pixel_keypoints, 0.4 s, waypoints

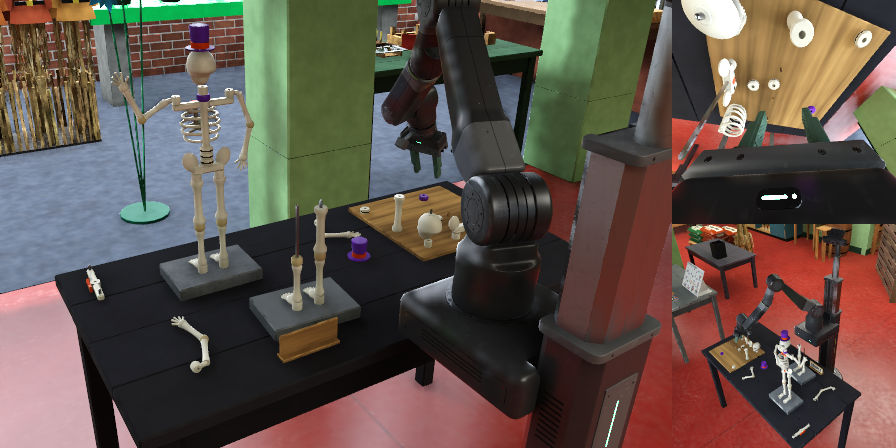R 240 -142 1778, 18 73 66, -80 -27 53, 50. Base. Camera 814, 3 -90 -44

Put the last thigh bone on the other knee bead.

R585363500601423500578414500 B498580499
